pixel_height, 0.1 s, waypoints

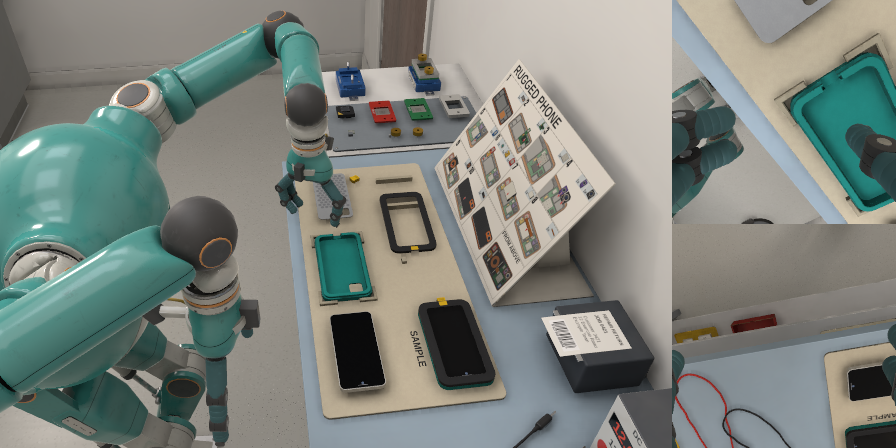R -133 624 430, 0 100 0, 1 0 100, 126, tips 0 -75 146, 12 74 147, -12 74 147. L -50 758 895, 1 100 -1, 87 -2 -49, 69, tips 0 49 146, 12 -37 140, -12 -37 140. Base. Camera 834, 0 66 75, 100 1 0

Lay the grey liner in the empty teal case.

R229375210500500500500 L324201053500446499477t500484486i500507491m500507491 B500501500
